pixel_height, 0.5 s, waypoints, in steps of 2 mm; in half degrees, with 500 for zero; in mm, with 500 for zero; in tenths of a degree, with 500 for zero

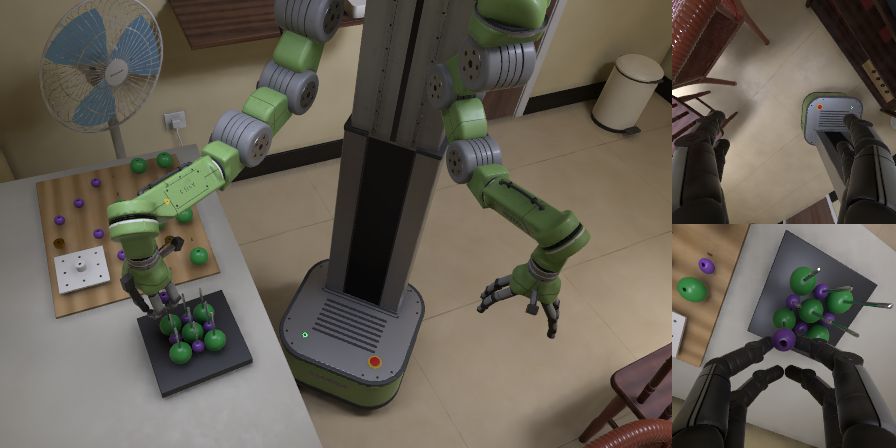R -285 1020 679, 0 100 1, 81 0 -59, 19, tips 18 -17 147, 18 18 146, -18 8 144, -18 -8 144. L 467 1005 688, 0 100 0, -93 0 37, 126, tips 18 74 147, 18 -74 147, -18 -74 147, -18 74 147. Base. Camera 1993, 6 74 67, 100 -8 0

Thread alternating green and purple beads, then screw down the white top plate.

R155307479500500500503t500499500i500501500m500503500r500497500 L517313494 B500500500
